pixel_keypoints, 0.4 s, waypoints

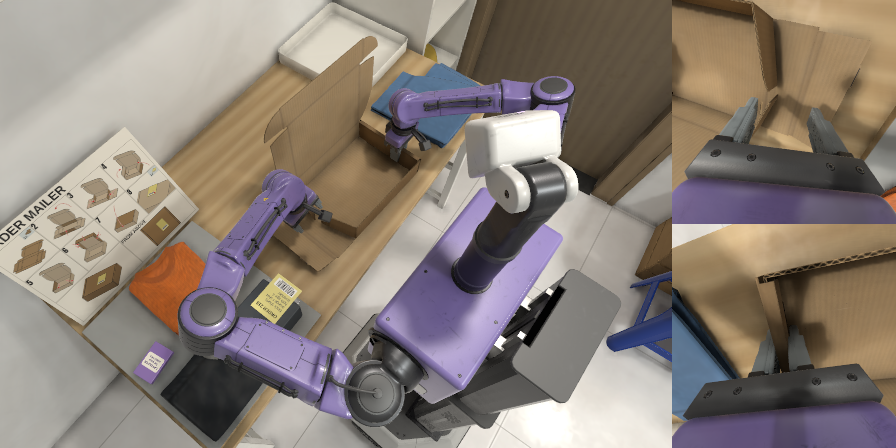R 185 -211 1311, 1 44 90, -65 68 -33, 17. L -75 -21 1142, 18 25 95, -62 78 -9, 70. Base. Camera 1867, -1 -46 -89

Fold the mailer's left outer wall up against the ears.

R564360508562394504558401508 L442507522453531528471490510 B500500500
